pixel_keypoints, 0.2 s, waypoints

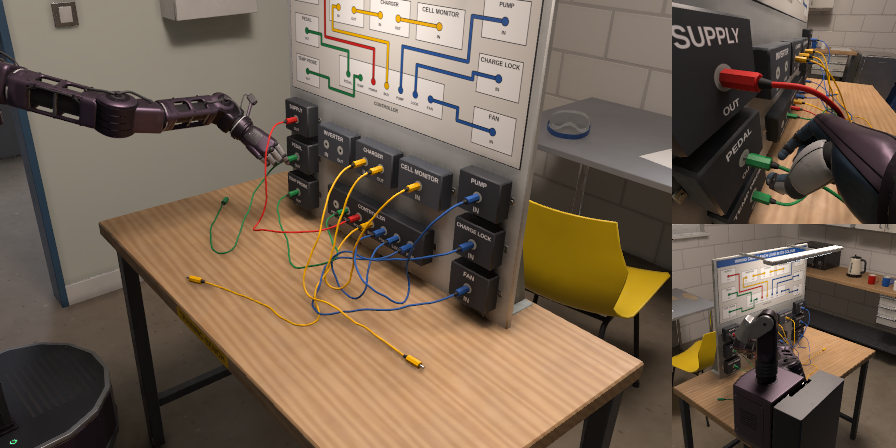R -135 -164 1646, 51 54 67, 58 36 -73, 10, tips 13 23 104, 13 55 105, 6 36 62, -8 34 55, -18 32 50. Base. Camera 1568, 0 -89 -45

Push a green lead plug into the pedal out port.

R419358501444401499448405503t500503500i501495500m500500500r500500500l500500500 B500500500
